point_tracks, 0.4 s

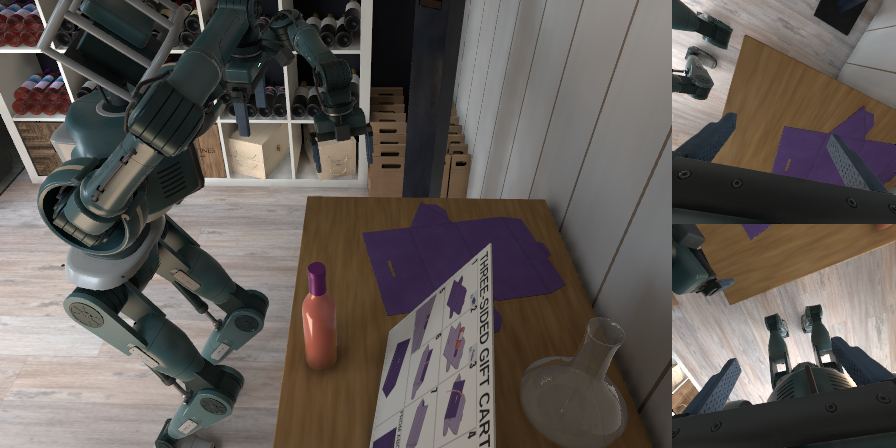R -166 -218 1057, 1 77 64, -16 63 -76, 110. L 19 -144 1234, 11 81 58, 98 -17 6, 110. Base. Camera 834, -1 -77 -64
0: (244.8, 56.0, 0.980)
1: (260.8, 99.3, 1.106)
2: (242.8, 130.4, 1.008)
10: (337.8, 113.7, 1.165)
11: (370.4, 156.7, 1.238)
12: (315.8, 166.0, 1.231)
base: (0.000, 0.000, 0.000)

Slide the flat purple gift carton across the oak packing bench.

0: (259.6, 75.4, 0.979)
1: (275.7, 123.3, 1.084)
2: (259.4, 143.5, 1.021)
10: (342.1, 117.9, 1.166)
11: (364.4, 162.2, 1.239)
12: (328.5, 168.0, 1.233)
